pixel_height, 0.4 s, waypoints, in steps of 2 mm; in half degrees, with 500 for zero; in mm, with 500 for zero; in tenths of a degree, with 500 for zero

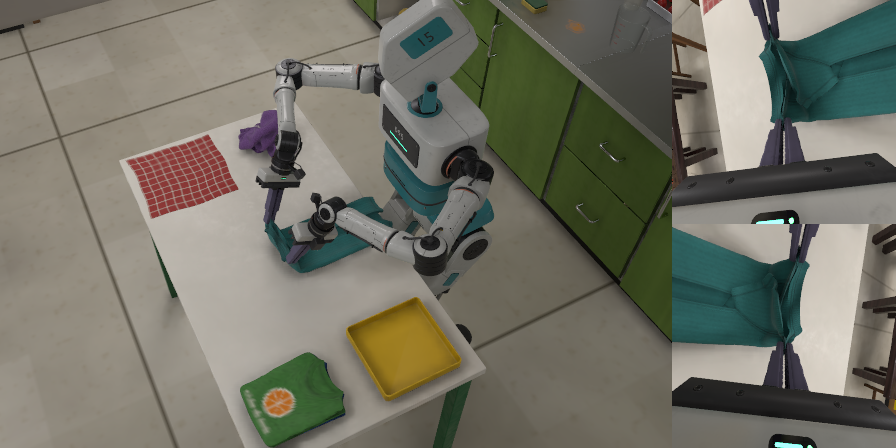R -216 1662 1400, -26 88 -39, -82 -42 -40, 5. L -139 1660 1247, -47 88 4, 81 42 40, 4. Base. Camera 2557, 0 77 64, 100 1 0

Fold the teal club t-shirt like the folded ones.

R268218447500500500502 L291258448500500501496 B480500500
